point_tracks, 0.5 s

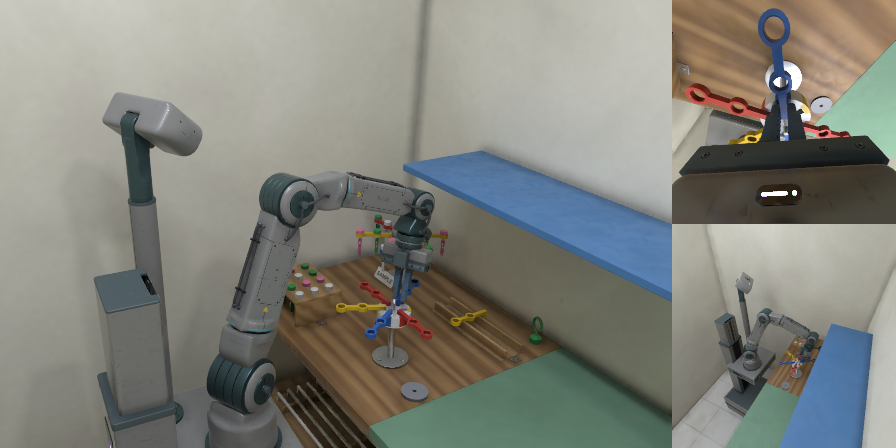R 154 170 1542, -14 97 19, 87 21 -43, 9. Base. Camera 934, 3 -91 -40
0: (407.5, 245.6, 1.519)
1: (393.7, 292.2, 1.548)
2: (404.8, 295.4, 1.535)
base: (0.000, 0.000, 0.000)

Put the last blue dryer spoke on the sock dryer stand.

0: (407.1, 249.3, 1.523)
1: (395.1, 296.2, 1.550)
2: (402.7, 298.4, 1.541)
